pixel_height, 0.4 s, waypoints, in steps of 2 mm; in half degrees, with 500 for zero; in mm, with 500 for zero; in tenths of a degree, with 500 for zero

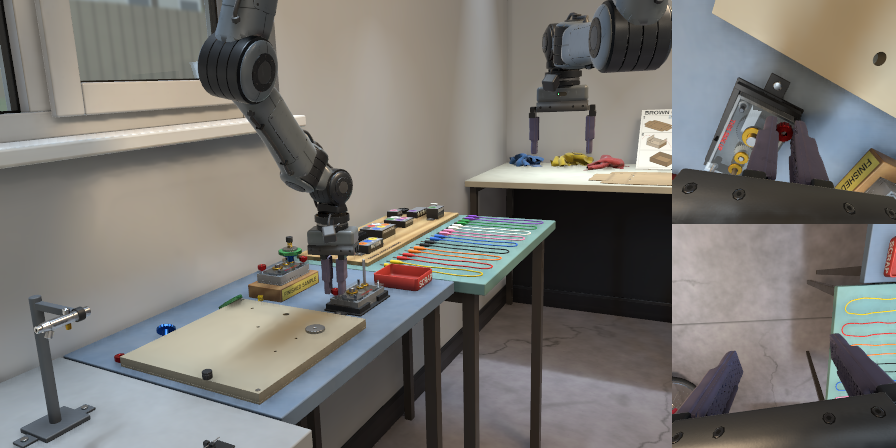R 453 140 1259, 0 100 0, -92 0 40, 94. L -23 392 1197, -1 100 0, -97 -1 24, 17. Base. Camera 1239, -1 21 98, 100 6 0

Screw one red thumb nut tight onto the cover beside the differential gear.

R561146550 L335286424500563500483 B500500500
